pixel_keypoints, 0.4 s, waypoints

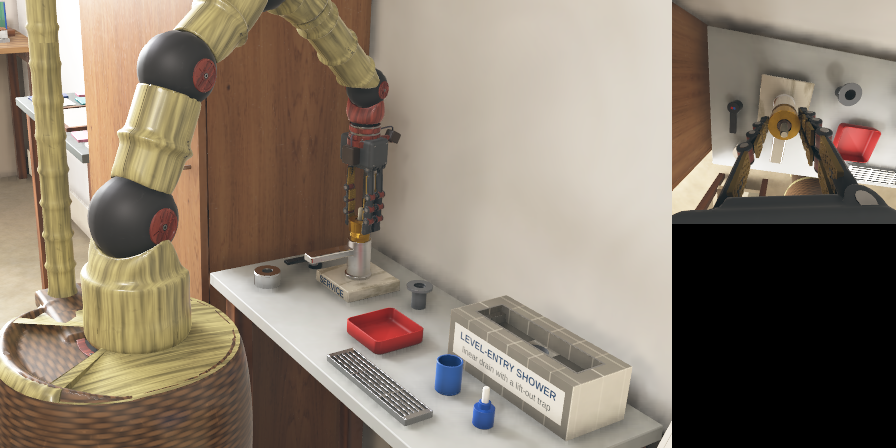R 51 -10 1884, -3 93 36, 69 28 -67, 47. Base. Camera 810, 3 -93 -36

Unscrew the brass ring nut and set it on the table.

R526375489513453487533464490 B500500500
